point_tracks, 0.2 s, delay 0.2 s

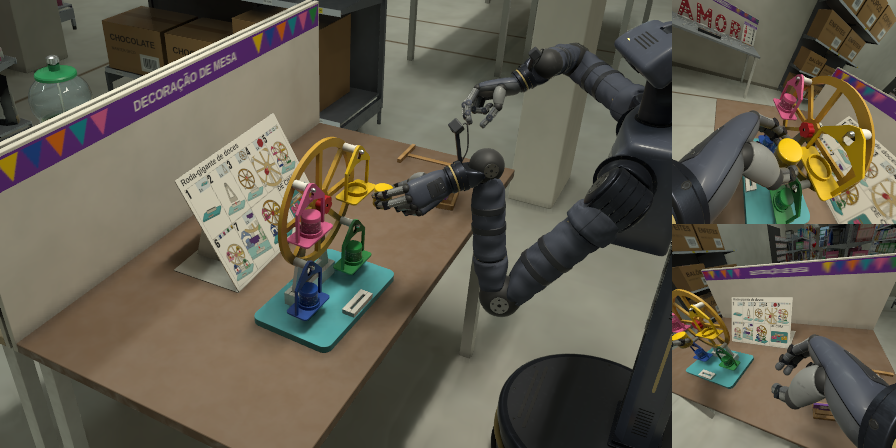R 348 -256 1757, -40 91 -8, -87 -35 35, 20, tips 15 29 124, 24 64 126, 6 64 125, -10 40 66, -21 39 59. L 104 -63 1523, -76 14 63, 53 -42 73, 35, tips 15 -21 124, 24 -71 125, 6 -71 125, -10 -43 56, -22 -42 51. Base. Camera 1049, 0 -84 -54
0: (494.4, 75.8, 1.767)
1: (483.5, 121.9, 1.750)
2: (468.4, 117.1, 1.764)
3: (0.015, 0.029, 0.124)
4: (0.024, 0.064, 0.126)
5: (0.006, 0.064, 0.125)
6: (-0.010, 0.040, 0.066)
7: (-0.021, 0.039, 0.059)
10: (431.1, 183.7, 1.447)
11: (389.7, 188.3, 1.543)
12: (377.2, 198.5, 1.502)
13: (0.015, -0.021, 0.124)
14: (0.024, -0.071, 0.125)
15: (0.006, -0.071, 0.125)
16: (-0.010, -0.043, 0.056)
17: (-0.022, -0.042, 0.051)
base: (0.000, 0.000, 0.000)

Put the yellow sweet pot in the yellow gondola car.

0: (494.5, 75.9, 1.767)
1: (483.6, 121.9, 1.750)
2: (468.5, 117.2, 1.764)
3: (0.015, 0.029, 0.125)
4: (0.024, 0.065, 0.126)
10: (429.1, 168.5, 1.455)
11: (387.2, 176.5, 1.547)
12: (378.3, 184.2, 1.518)
13: (0.016, -0.033, 0.122)
14: (0.024, -0.067, 0.124)
15: (0.007, -0.065, 0.123)
16: (-0.010, -0.043, 0.055)
